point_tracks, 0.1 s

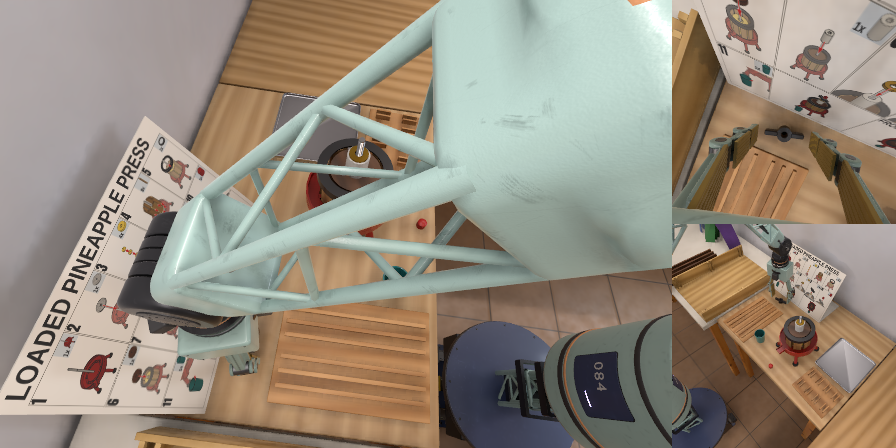R -162 193 597, -8 44 89, -16 -89 43, 99. Base. Camera 680, 8 -44 -89
0: (233.6, 315.5, 0.490)
1: (248.2, 362.4, 0.571)
2: (245.5, 295.6, 0.622)
base: (0.000, 0.000, 0.000)

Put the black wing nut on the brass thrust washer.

0: (236.0, 317.5, 0.504)
1: (249.8, 363.0, 0.586)
2: (247.0, 297.6, 0.637)
